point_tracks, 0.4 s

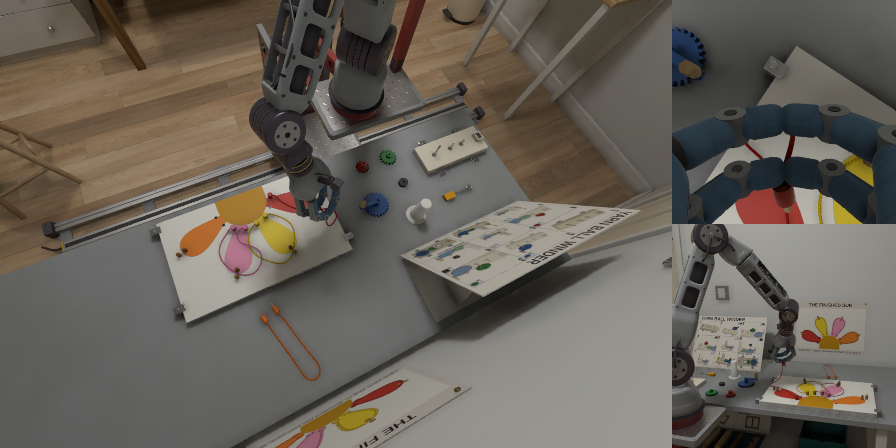R -25 -36 708, 29 52 80, -49 80 -34, 0, tips 18 -6 132, 18 5 132, -18 7 132, -18 -7 132. Base. Camera 790, 9 -34 -94
0: (305.4, 174.8, 0.612)
1: (326.5, 204.5, 0.711)
2: (322.2, 211.2, 0.704)
3: (0.018, -0.006, 0.132)
4: (0.018, 0.005, 0.132)
5: (-0.018, 0.007, 0.132)
6: (-0.018, -0.007, 0.132)
base: (0.000, 0.000, 0.000)

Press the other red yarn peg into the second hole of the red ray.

0: (286.4, 123.6, 0.561)
1: (318.5, 164.3, 0.651)
2: (313.7, 171.2, 0.644)
3: (0.018, 0.002, 0.127)
4: (0.018, -0.006, 0.125)
5: (-0.018, -0.004, 0.125)
6: (-0.018, 0.004, 0.125)
